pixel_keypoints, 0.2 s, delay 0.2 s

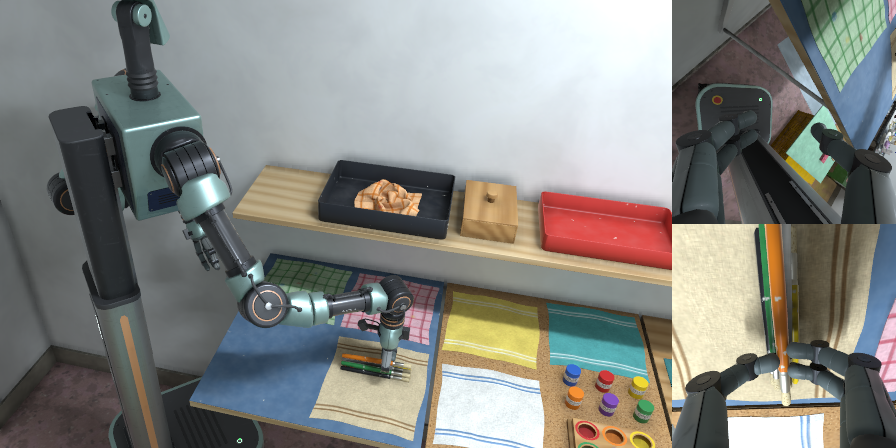R 132 358 1536, -3 82 57, 21 -56 80, 6, tips 0 -13 129, 12 11 130, -12 11 130. L -376 124 1825, 37 92 14, 44 -4 -90, 59, tips 0 39 146, 12 -38 146, -12 -38 146. Base. Camera 1975, 2 -82 -56

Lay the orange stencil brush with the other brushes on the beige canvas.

R554661505550714506551706502t500502499i500497499m500499499 L361506500380560498374559502t500500500i500500500m500500500 B500500500
